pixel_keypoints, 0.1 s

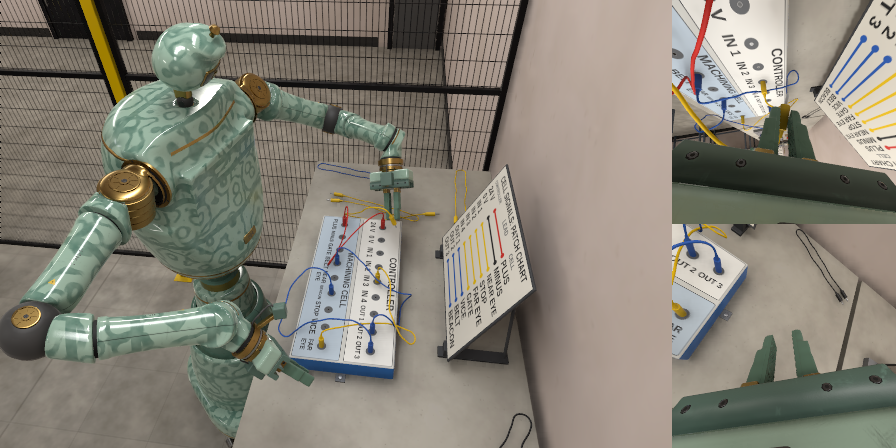R -63 299 924, 72 58 39, 39 13 -91, 22. L 156 -23 1278, 4 100 -5, 89 -6 -44, 12. Base. Camera 1024, -2 -74 -67

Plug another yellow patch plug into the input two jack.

R420681500 L550433494552498490545498482 B500500500
